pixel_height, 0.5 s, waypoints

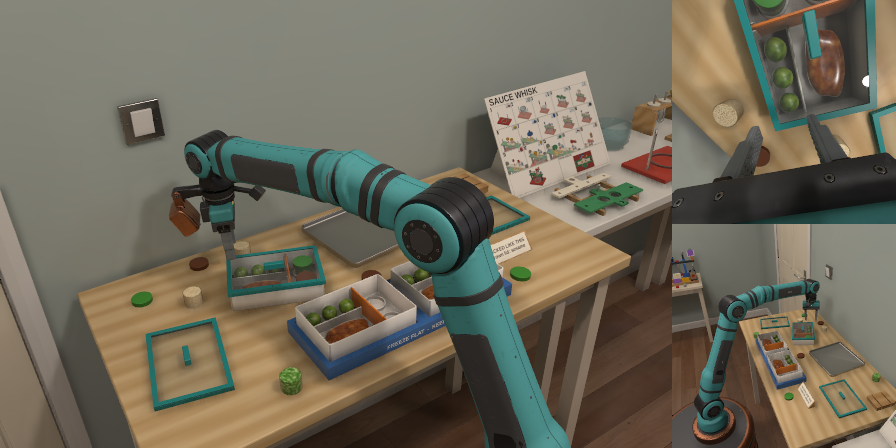R -263 722 1142, 5 100 1, 15 0 -99, 56. Base. Camera 812, -2 51 86, 100 4 0

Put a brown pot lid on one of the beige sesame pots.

R192243060498455505500 B500500500
